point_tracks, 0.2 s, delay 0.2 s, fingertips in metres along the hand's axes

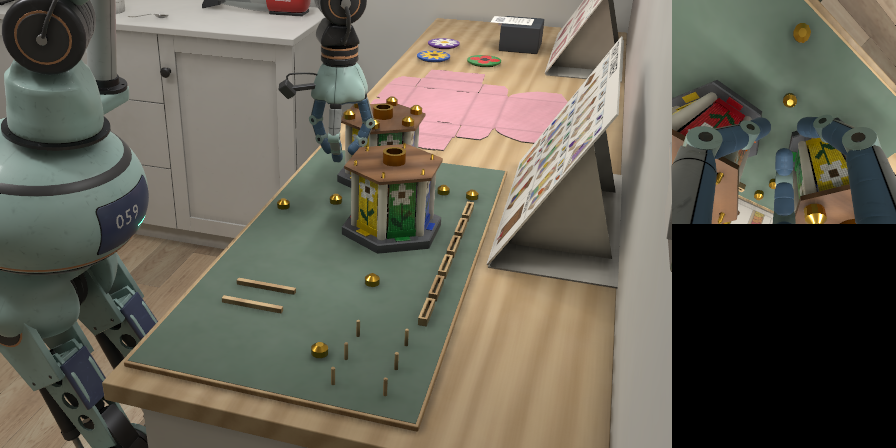R 6 -127 1358, 0 89 46, 17 -46 87, 30, tips 0 -23 146, 20 11 146, -19 11 146. Base. Camera 634, 0 -89 -46
0: (338.7, 78.7, 1.302)
1: (336.4, 153.4, 1.336)
2: (341.2, 142.3, 1.379)
3 thumb: (0.000, -0.023, 0.146)
4 index: (0.020, 0.011, 0.146)
5 middle: (-0.019, 0.011, 0.146)
base: (0.000, 0.000, 0.000)

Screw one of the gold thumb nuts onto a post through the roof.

0: (334.4, 113.4, 1.338)
1: (332.2, 185.5, 1.371)
2: (336.6, 173.2, 1.417)
3 thumb: (0.000, -0.024, 0.146)
4 index: (0.021, 0.012, 0.147)
5 middle: (-0.020, 0.012, 0.147)
